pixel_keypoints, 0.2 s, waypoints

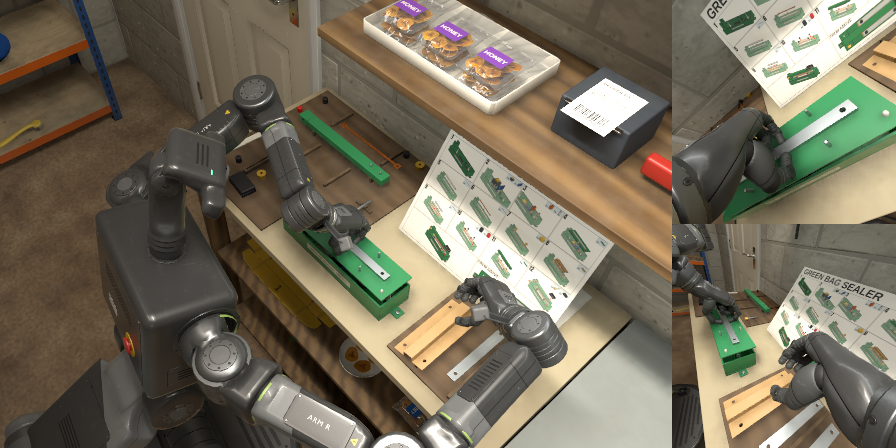R 241 161 1226, -46 36 81, 17 -86 48, 35, tips 15 22 124, 21 72 125, 4 72 125, -12 73 122, -28 74 109. L 31 51 1410, 1 63 78, -76 51 -40, 6, tips 18 -32 107, 18 -60 109, 6 -45 63, -10 -43 56, -22 -42 51. Base. Camera 2000, 0 -63 -77

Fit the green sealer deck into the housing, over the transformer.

R665597500622644499624601501t500500500i500500500m500500500r500500500 L513481500510536501516529499t502486492i503516489m500500500r500500500l500500500 B500500500
